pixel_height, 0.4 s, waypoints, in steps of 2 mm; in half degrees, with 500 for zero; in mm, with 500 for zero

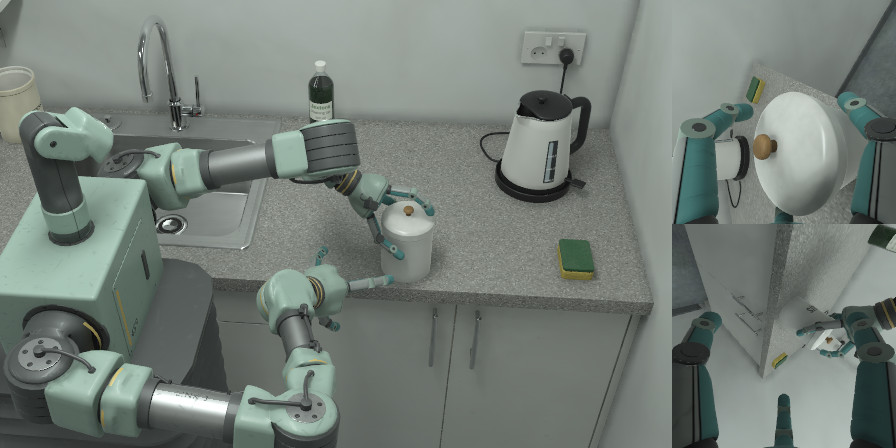R 5 1122 1097, 43 59 68, 32 -81 50, 142, tips 0 -83 146, 72 42 147, -71 41 147. L 144 1137 1288, 83 52 -23, -48 43 -77, 113, tips 0 73 147, 41 -24 147, -63 -36 147. Camera 2174, -1 66 75, 100 2 0

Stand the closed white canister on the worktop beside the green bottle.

R347285526501500501500t500499500i500500500m500500500 L414223519501500500487t500491501i497502500m505503501
